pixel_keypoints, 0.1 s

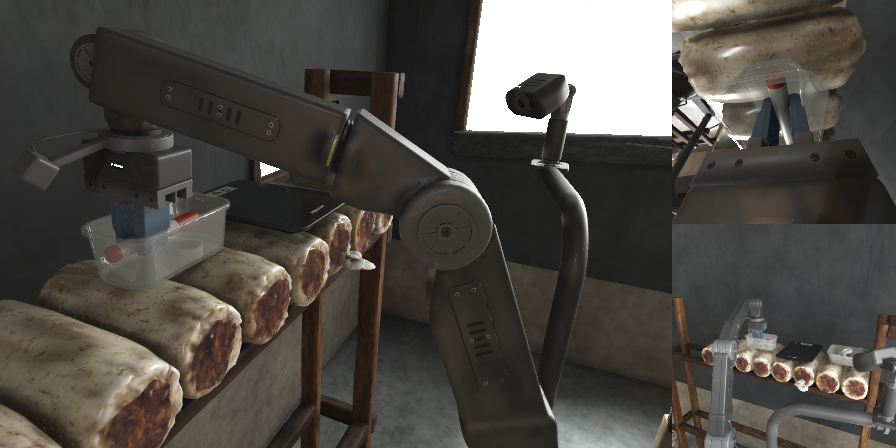R -213 14 508, -10 92 37, -92 -23 31, 17. Camera 342, 3 -94 -35

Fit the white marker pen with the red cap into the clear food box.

R303376510320541511297530508
